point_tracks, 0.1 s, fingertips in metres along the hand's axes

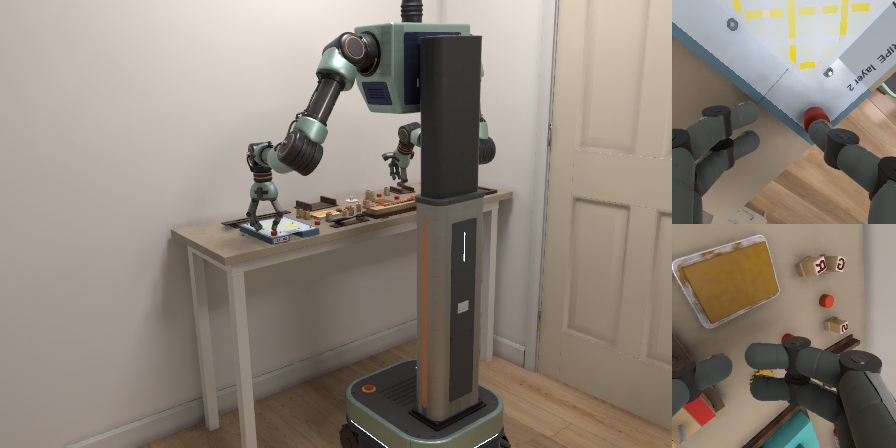R 233 -184 2352, -18 65 74, -30 -75 59, 12, tips 0 -43 132, 12 -14 124, -12 -14 124. L -224 7 1908, 4 97 25, 96 3 -26, 35, tips 0 26 145, 12 -26 147, -12 -25 146. Base. Camera 539, -3 -97 -26
0: (401.5, 154.6, 2.263)
1: (395.1, 179.6, 2.343)
2: (392.3, 173.9, 2.362)
3 thumb: (0.000, -0.043, 0.132)
4 index: (0.012, -0.014, 0.124)
5 middle: (-0.012, -0.014, 0.124)
10: (262.8, 188.4, 1.878)
11: (273.2, 225.3, 1.901)
12: (257.4, 224.7, 1.915)
13 thumb: (0.000, 0.026, 0.145)
14 index: (0.012, -0.026, 0.147)
15 middle: (-0.012, -0.025, 0.146)
base: (0.000, 0.000, 0.000)

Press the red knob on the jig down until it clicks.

0: (401.8, 154.5, 2.263)
1: (395.3, 179.5, 2.343)
2: (392.5, 173.9, 2.361)
5 middle: (-0.012, -0.015, 0.124)
10: (263.2, 191.1, 1.879)
11: (273.5, 227.9, 1.903)
12: (257.7, 227.3, 1.917)
13 thumb: (0.000, 0.025, 0.145)
14 index: (0.012, -0.025, 0.147)
